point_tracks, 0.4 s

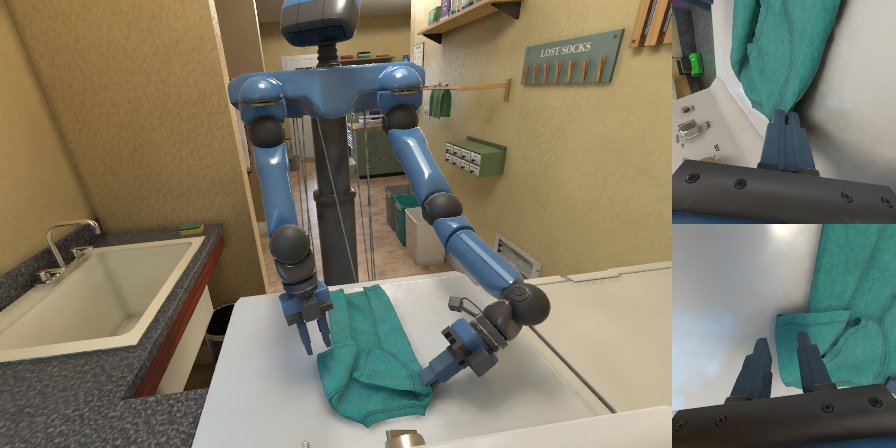R -39 249 648, 22 94 25, 92 -28 28, 30. L 174 289 580, -76 65 8, 63 69 36, 3. Base. Camera 1478, -7 -91 -40
0: (302.1, 290.8, 0.618)
1: (304.9, 346.6, 0.641)
2: (327.2, 337.3, 0.654)
10: (478.9, 338.1, 0.570)
11: (431.0, 380.6, 0.585)
12: (424.7, 374.5, 0.576)
base: (0.000, 0.000, 0.000)

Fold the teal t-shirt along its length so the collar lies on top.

0: (303.1, 296.5, 0.618)
1: (303.8, 350.3, 0.646)
2: (326.7, 342.9, 0.655)
10: (478.9, 338.1, 0.570)
11: (430.7, 380.3, 0.584)
12: (425.0, 374.8, 0.577)
